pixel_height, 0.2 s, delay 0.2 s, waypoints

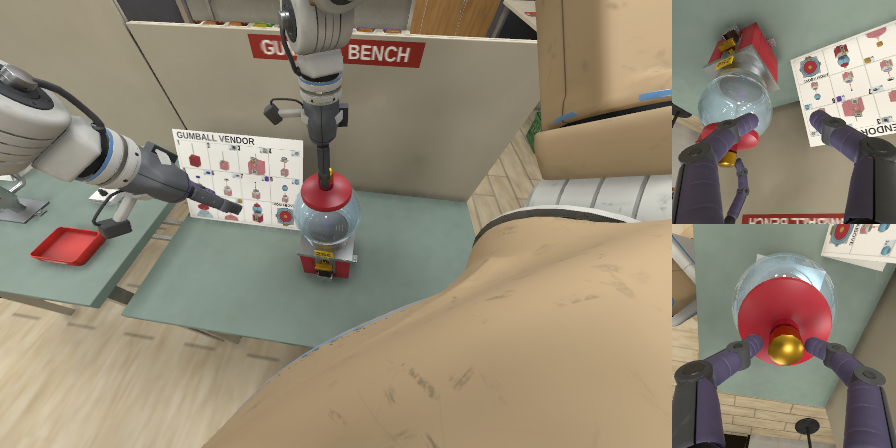R -21 305 343, 0 100 0, -3 0 100, 38, tips 0 -27 146, 0 27 146. L -200 293 260, 25 87 42, -87 1 50, 47, tips 0 32 146, 0 -32 147. Base. Head -37 54. Camera 664, 0 81 58, 100 0 0

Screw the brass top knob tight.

R324172360500488500500t500501500i500499500 L220199371501500501500t500500500i500500500
